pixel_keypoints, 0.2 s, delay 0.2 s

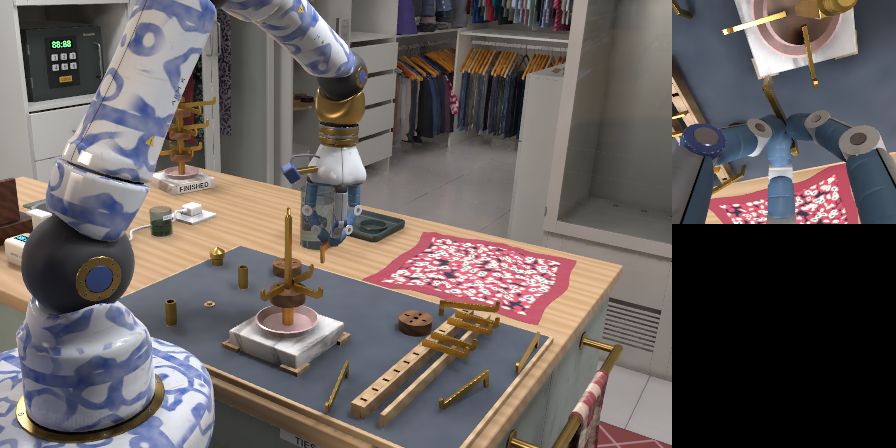R -5 20 1116, -5 95 31, -20 -32 93, 0, tips 0 -8 145, 8 5 146, -6 0 144. Base. Camera 572, 3 -94 -34

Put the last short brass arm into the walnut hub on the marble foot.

R457396539463508534446500537t500519488i473484478m524489481 B500500500
